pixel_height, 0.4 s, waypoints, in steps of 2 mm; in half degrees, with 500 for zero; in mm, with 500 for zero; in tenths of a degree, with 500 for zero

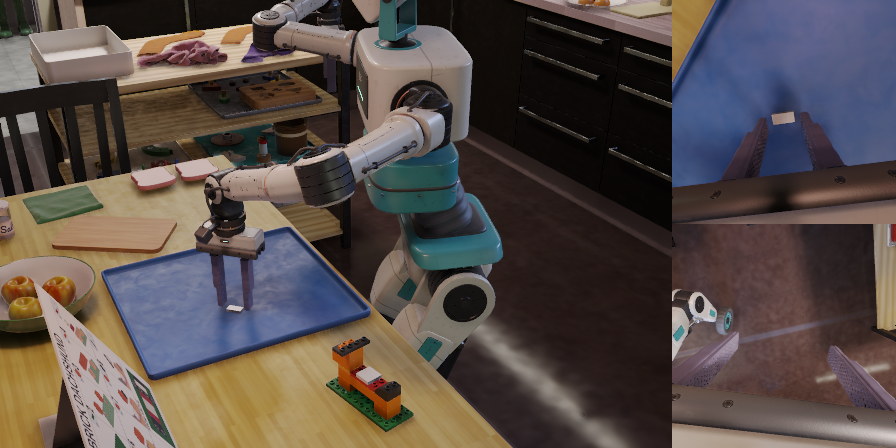R -30 705 2265, 0 100 0, -9 0 100, 128. L -221 896 1392, 0 100 0, -95 0 30, 47. Base. Camera 1682, -1 46 89, 100 2 0

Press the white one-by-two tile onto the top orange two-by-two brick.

L235303389500500500460 B500500500
